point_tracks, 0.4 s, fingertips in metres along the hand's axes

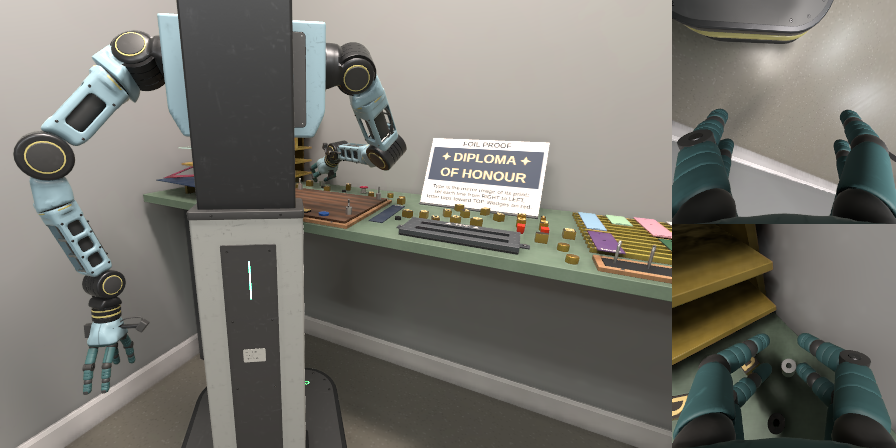R -68 -207 1485, -36 30 88, 91 -11 40, 28, tips 18 -22 131, 19 22 131, -19 22 131, -19 -22 131. L -545 359 840, 1 99 10, 13 10 -99, 112, tips 19 66 131, 19 -66 131, -19 -66 131, -19 66 131. Base. Camera 1074, 2 -96 -29
0: (328.7, 161.9, 1.379)
1: (314.0, 175.0, 1.475)
2: (324.3, 174.4, 1.494)
3 thumb: (0.018, -0.022, 0.131)
4 index: (0.019, 0.022, 0.131)
5 middle: (-0.019, 0.022, 0.131)
6 ring: (-0.019, -0.022, 0.131)
10: (106.6, 323.3, 0.827)
11: (95.3, 386.5, 0.775)
12: (123.2, 357.8, 0.904)
13 thumb: (0.019, 0.066, 0.131)
14 index: (0.019, -0.066, 0.131)
15 middle: (-0.019, -0.066, 0.131)
16 ring: (-0.019, 0.066, 0.131)
base: (0.000, 0.000, 0.000)

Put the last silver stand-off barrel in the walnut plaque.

0: (329.0, 164.1, 1.388)
1: (314.3, 176.9, 1.484)
2: (324.6, 176.3, 1.504)
3 thumb: (0.019, -0.022, 0.131)
5 middle: (-0.019, 0.022, 0.132)
6 ring: (-0.019, -0.022, 0.132)
10: (106.6, 323.3, 0.827)
11: (95.4, 386.5, 0.774)
12: (123.2, 357.7, 0.904)
